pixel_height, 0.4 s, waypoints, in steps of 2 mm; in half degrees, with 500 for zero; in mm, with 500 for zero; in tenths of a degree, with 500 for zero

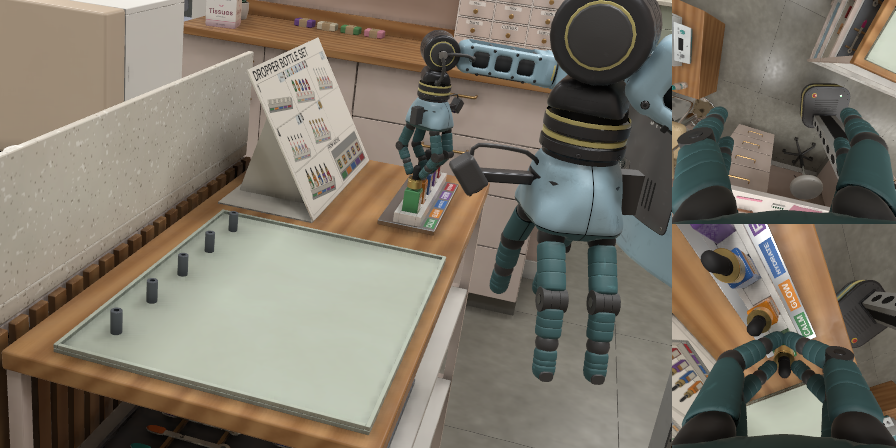R 215 487 1523, 0 100 0, 73 -1 -68, 0, tips 19 -6 130, 19 6 130, -19 16 131, -19 -16 131. L 192 297 582, 0 100 0, -6 0 100, 112, tips 19 66 131, 19 -66 131, -19 -66 131, -19 66 131. Base. Camera 1459, 4 38 93, 99 -10 0

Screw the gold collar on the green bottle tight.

R412165486500383500500t500503499i500497499m500500500r500500500 L542317581 B500500500
